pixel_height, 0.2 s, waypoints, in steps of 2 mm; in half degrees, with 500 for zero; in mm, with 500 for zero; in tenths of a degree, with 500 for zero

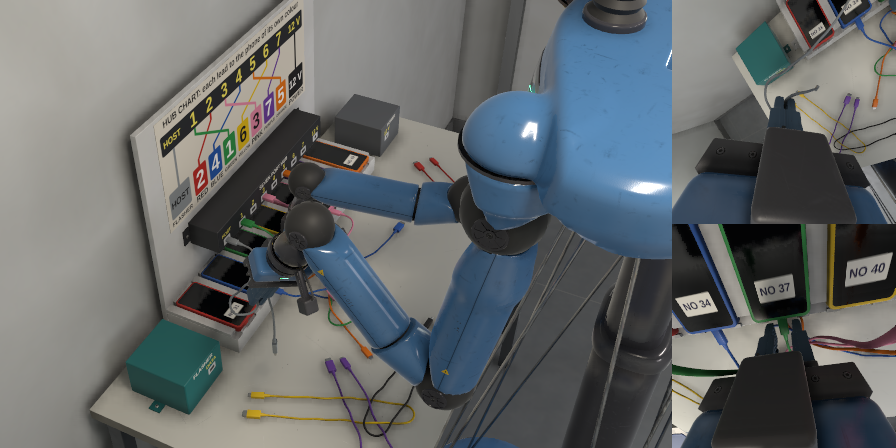R -63 1273 1322, -7 100 3, 43 0 90, 23. L -124 1052 1010, -41 88 22, 88 32 36, 3. Base. Camera 2106, 1 66 75, 100 -1 0

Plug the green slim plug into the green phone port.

R300260417 L256294527500500500502 B500500500
